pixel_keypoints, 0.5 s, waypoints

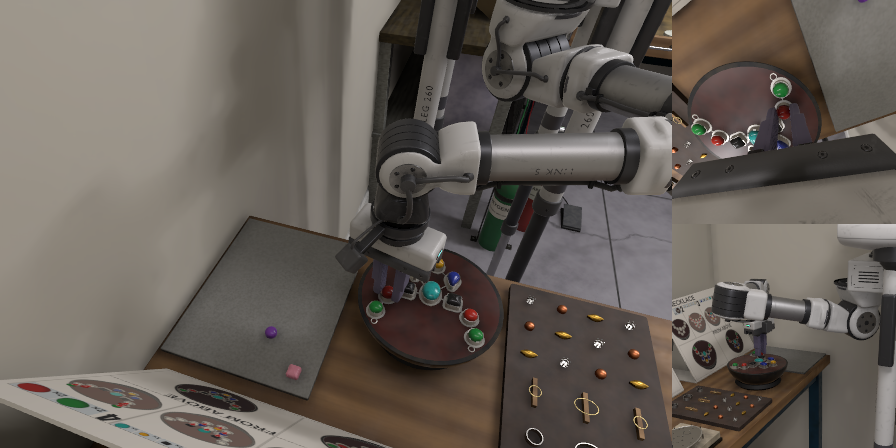R 75 90 615, -1 71 71, -85 -37 37, 17. Camera 590, 1 -71 -71

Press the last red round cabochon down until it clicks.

R560504500568605495535582504
